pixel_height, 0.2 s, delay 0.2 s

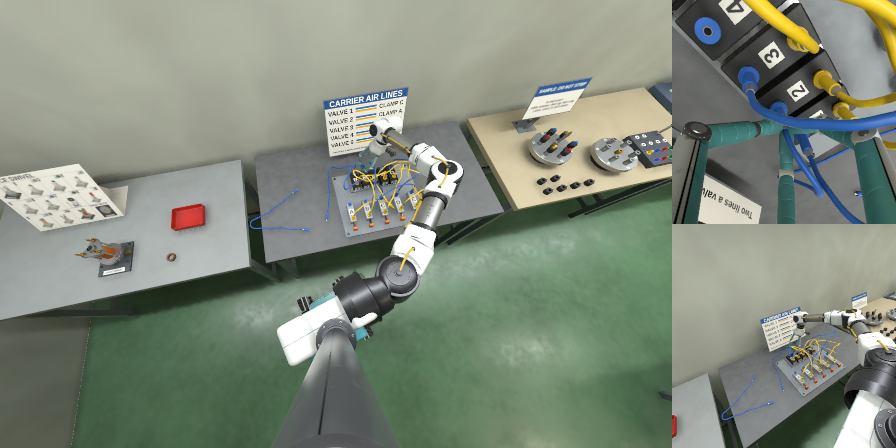R 147 1033 720, -29 96 -6, -77 -27 -59, 3, tips 0 -7 198, 6 6 199, -4 6 199. Base. Head -28 69. Camera 1137, 0 93 36, 100 0 0

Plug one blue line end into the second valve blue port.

R363168097498500500517t500517494i478484489m521485489 B500500500
